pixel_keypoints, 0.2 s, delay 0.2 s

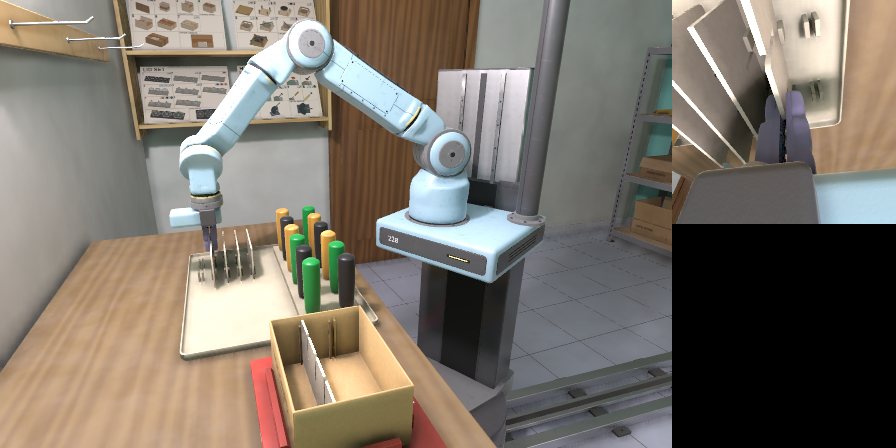R -279 46 941, 1 94 34, -96 11 -26, 2. Camera 427, -2 -94 -33

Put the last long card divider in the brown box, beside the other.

R368404458378486458371487460
